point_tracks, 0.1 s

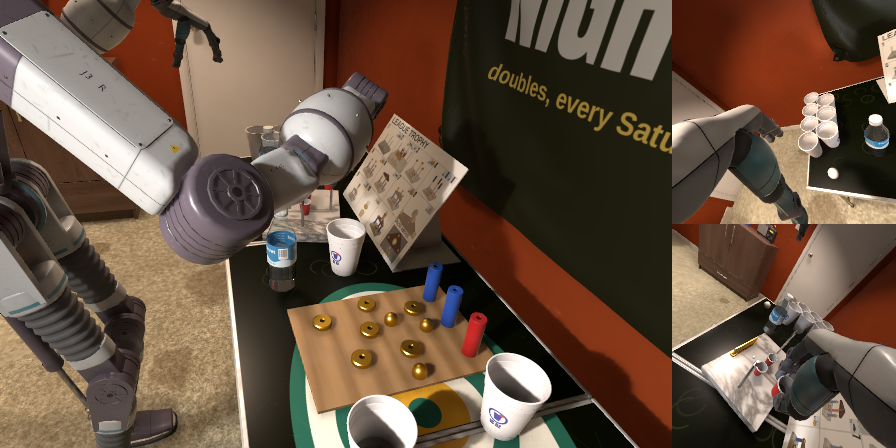R -16 -123 1046, -5 84 53, -33 -52 79, 22, tips 21 36 153, 34 78 155, 9 79 154. L -428 -511 1286, -4 84 54, -69 37 -62, 119, tips 21 14 152, 30 -130 154, 6 -130 154. Base. Camera 624, 5 -85 -52
0: (330.8, 128.2, 0.982)
1: (331.4, 177.7, 1.030)
2: (326.1, 170.6, 1.063)
3: (0.021, 0.036, 0.153)
4: (0.034, 0.078, 0.155)
5: (0.009, 0.079, 0.154)
10: (191.1, 15.5, 1.221)
11: (176.1, 61.3, 1.242)
12: (216.4, 55.8, 1.329)
13: (0.021, 0.014, 0.152)
14: (0.030, -0.130, 0.154)
15: (0.006, -0.130, 0.154)
base: (0.000, 0.000, 0.000)

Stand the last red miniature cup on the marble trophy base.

0: (310.0, 124.2, 1.022)
1: (310.9, 170.8, 1.076)
2: (307.6, 166.5, 1.097)
3: (0.022, 0.046, 0.150)
4: (0.033, 0.072, 0.153)
5: (0.009, 0.075, 0.153)
10: (191.1, 15.4, 1.221)
11: (176.1, 61.2, 1.242)
12: (216.4, 55.8, 1.329)
